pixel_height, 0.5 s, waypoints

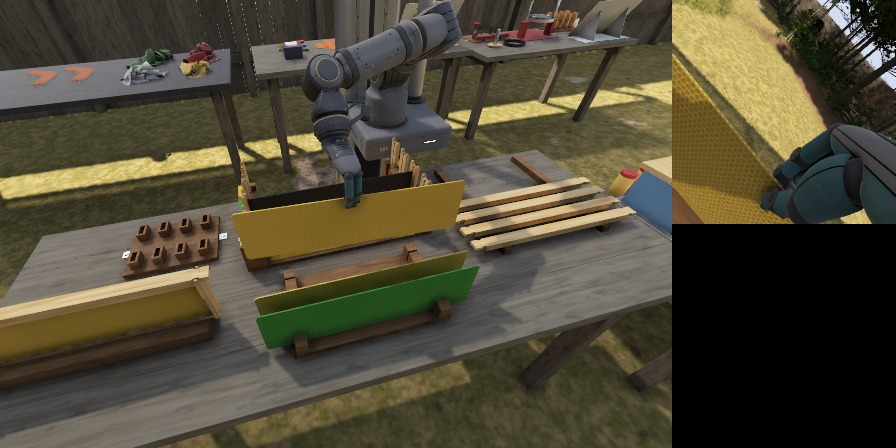R 16 357 438, 4 99 -12, 24 -13 -96, 0, tips 14 34 104, 18 45 105, 4 44 105. Base. Camera 613, -2 69 72, 100 3 0

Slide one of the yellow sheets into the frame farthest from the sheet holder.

R317130311500500497500t502511496i499493498m499497498 B500500500
